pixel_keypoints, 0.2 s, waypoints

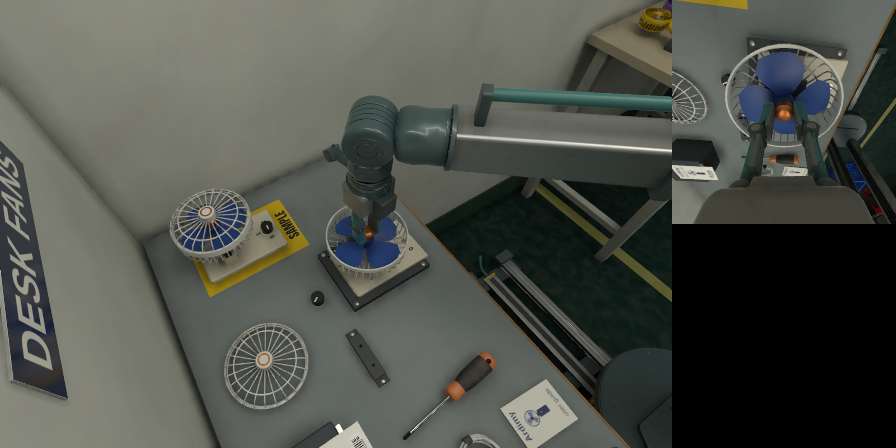R 55 10 701, 4 57 82, 77 -54 34, 25. Base. Camera 1518, -4 -57 -82

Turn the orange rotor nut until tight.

R531443501524508512535507490 B500500500
